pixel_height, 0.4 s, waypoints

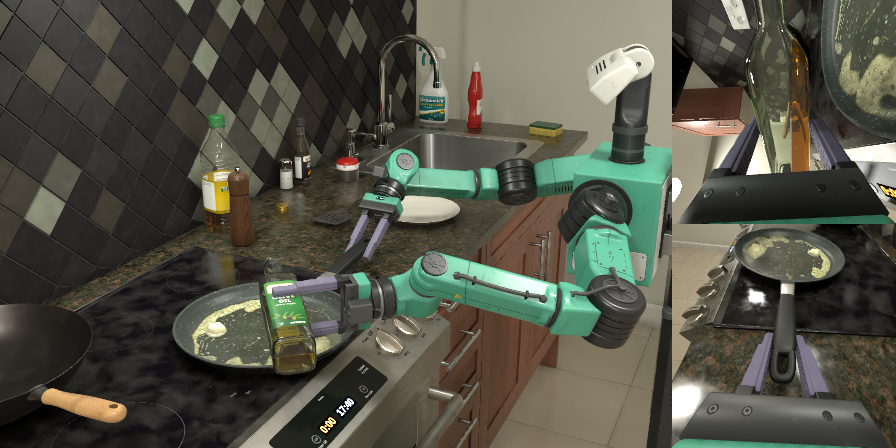R 30 632 1522, -43 58 -69, -85 0 52, 32. L -98 553 1101, -97 0 -26, -1 100 5, 62. Camera 670, -1 35 94, 100 3 0

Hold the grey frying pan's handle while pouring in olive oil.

R358252037500500500468 L281311118499500500490
